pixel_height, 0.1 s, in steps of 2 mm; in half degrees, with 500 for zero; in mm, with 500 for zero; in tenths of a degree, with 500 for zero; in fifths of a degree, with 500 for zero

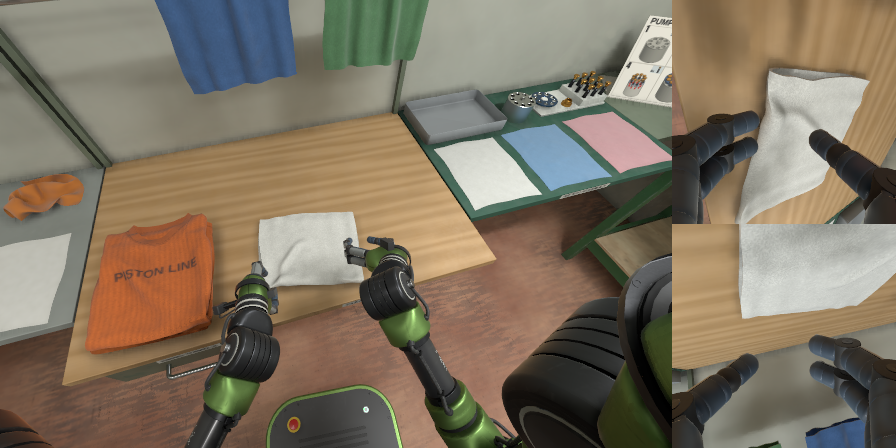R 62 624 378, -40 58 71, -91 -17 -38, 40, tips 0 -29 145, 12 28 147, -12 28 146. L -165 664 286, -4 83 56, -23 -55 80, 39, tips 0 29 145, 12 -28 147, -12 -28 146. Base. Head -10 55. Camera 1563, 0 82 57, 100 0 0

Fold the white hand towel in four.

R361238472499513519501t500500500i500500500m500500500 L265285450500499499499t500500500i500500500m500500500 B500500500 E500500
